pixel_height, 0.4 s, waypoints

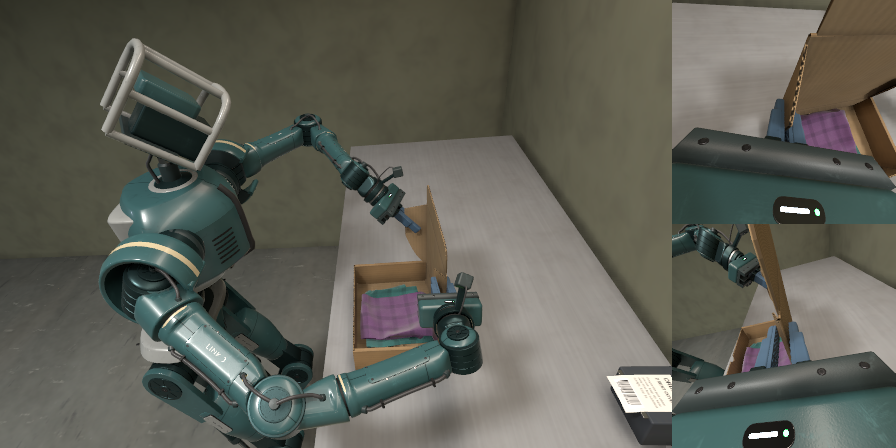R 151 604 640, 5 21 98, 100 0 -5, 15. L 141 635 895, 70 64 -31, -41 2 -91, 2. Base. Camera 828, -6 56 83, 99 11 0

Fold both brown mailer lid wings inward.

R442282224500500500489 L415225194500500500498 B500500500
